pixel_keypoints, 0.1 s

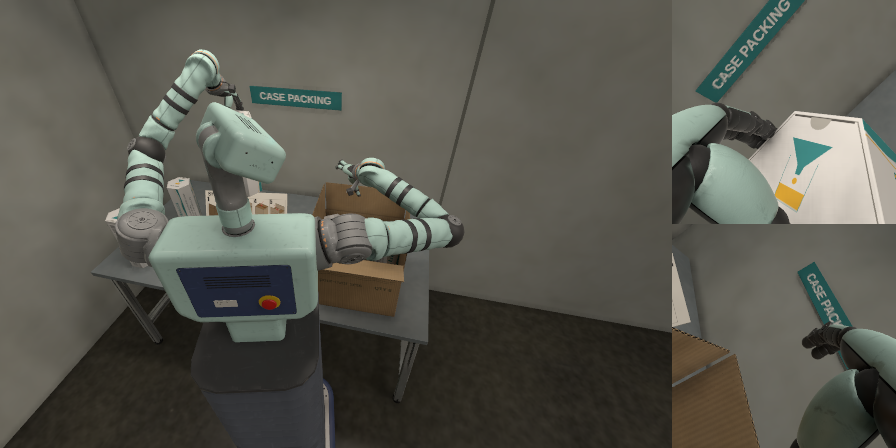R 45 -154 1170, -2 42 91, -53 -77 35, 81, tips 13 -31 89, 18 110 90, 4 111 91. L -344 -362 1065, -1 77 64, -18 63 -76, 81, tips 13 20 99, 18 -92 102, 4 -91 105. Base. Camera 1157, 0 -77 -64

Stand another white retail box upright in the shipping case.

R513408498518452498504422498t500500500i500500500m500500500 L390283497391348497403331497t498481505i499521505m500515501 B500500500
